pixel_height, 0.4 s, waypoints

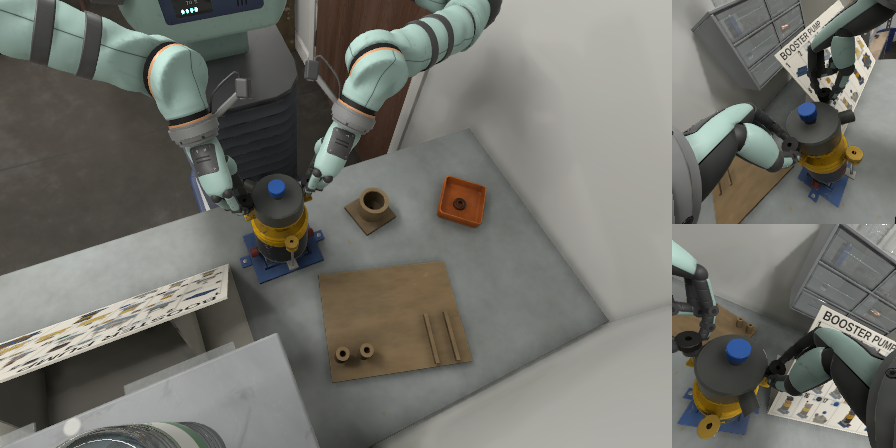R -104 521 299, 31 95 5, 12 2 -99, 9, tips 12 25 104, 13 55 105, 5 37 53. L -1 520 341, -36 93 6, 12 -2 99, 9, tips 12 -25 104, 13 -55 105, 6 -38 53. Base. Camera 760, 7 89 45, 100 -8 0

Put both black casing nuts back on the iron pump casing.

R240198242500500500503t500497500i500501500m500500500 L308178243500500500503t500503500i499499500m500500500 B500500500
